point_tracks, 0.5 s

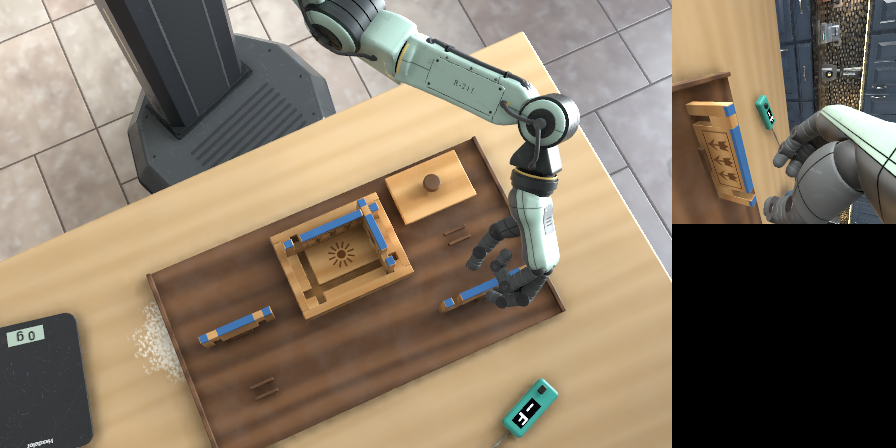R 233 81 1202, -61 56 57, 56 81 -20, 36, tips 19 29 149, 31 84 151, 8 84 150, -14 49 79. Base. Camera 1315, 0 -26 -96
0: (546.6, 232.6, 1.133)
1: (476.3, 260.6, 1.207)
2: (498.0, 290.6, 1.196)
3: (0.019, 0.029, 0.149)
4: (0.031, 0.084, 0.151)
5: (0.008, 0.084, 0.150)
6: (-0.014, 0.049, 0.079)
base: (0.000, 0.000, 0.000)

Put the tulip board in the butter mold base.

0: (554.6, 245.7, 1.144)
1: (485.7, 263.1, 1.229)
2: (502.1, 295.7, 1.215)
6: (-0.014, 0.048, 0.079)
